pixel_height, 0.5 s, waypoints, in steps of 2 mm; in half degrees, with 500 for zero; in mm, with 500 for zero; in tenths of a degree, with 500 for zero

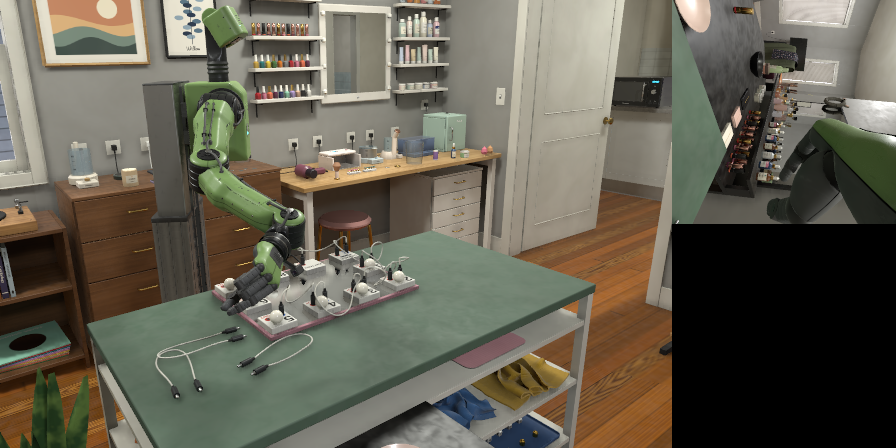R -194 413 861, -74 47 -48, 44 -20 -88, 12, tips 15 27 125, 15 66 125, 6 43 74, -10 40 66. Base. Camera 1415, -1 29 96, 100 2 0

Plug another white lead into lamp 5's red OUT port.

R229306501500500500501t500500500i500500500m500500500r500501500 B538500507
